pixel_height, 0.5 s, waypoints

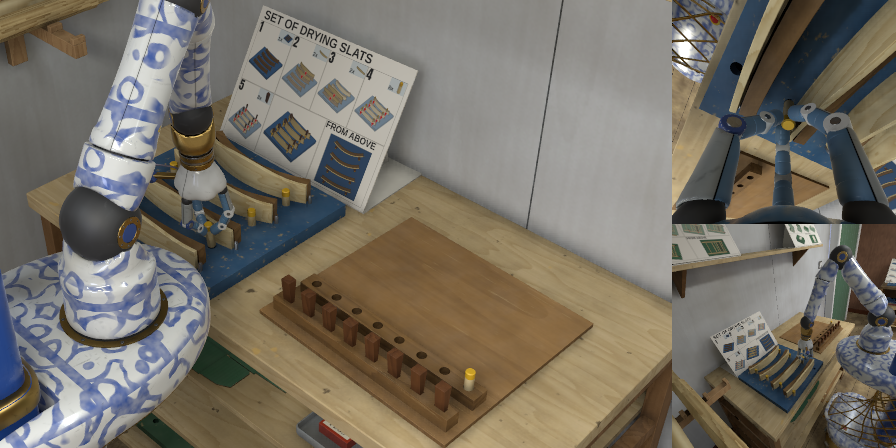R -219 1158 1523, 4 100 7, 58 -7 81, 10, tips 0 -9 144, 14 6 146, -14 6 146. Base. Camera 1240, 1 60 80, 100 -2 0

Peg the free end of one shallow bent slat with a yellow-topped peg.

R205228076500500500490t500500500i494498498m506499498 B500500500
